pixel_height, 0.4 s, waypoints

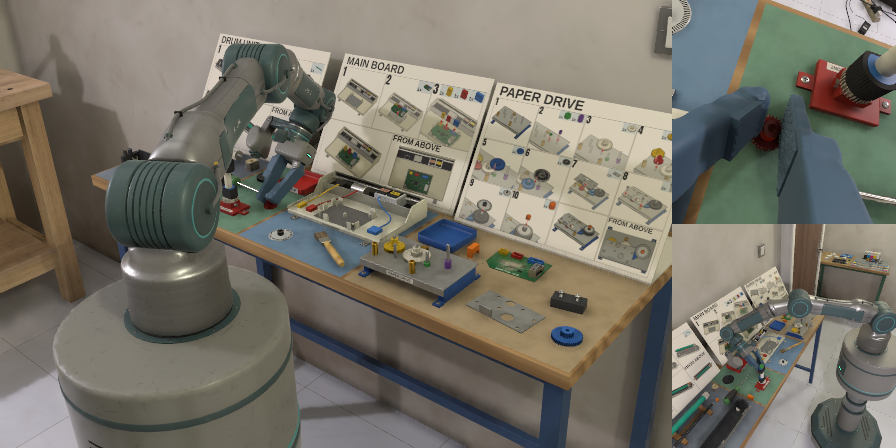R -201 714 1542, -49 71 -50, -74 -4 67, 13. Base. Camera 741, -3 46 89, 100 6 0

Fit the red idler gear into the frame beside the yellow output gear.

R263191040500500500497 B500500500
